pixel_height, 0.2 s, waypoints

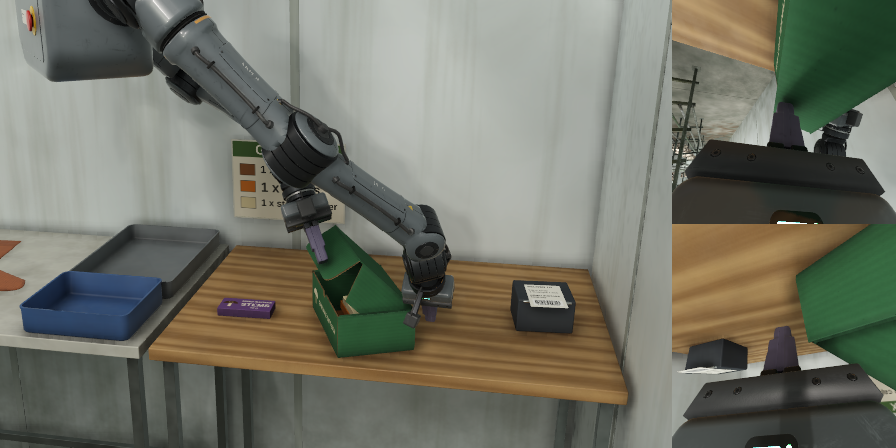R 198 691 1474, 16 79 59, -97 0 26, 0. L -25 580 1500, 33 79 -51, 94 -26 21, 0. Base. Camera 766, 0 32 95, 100 -1 0

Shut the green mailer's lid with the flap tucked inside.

R426313073500500500500 L321256185500500500500 B500500500
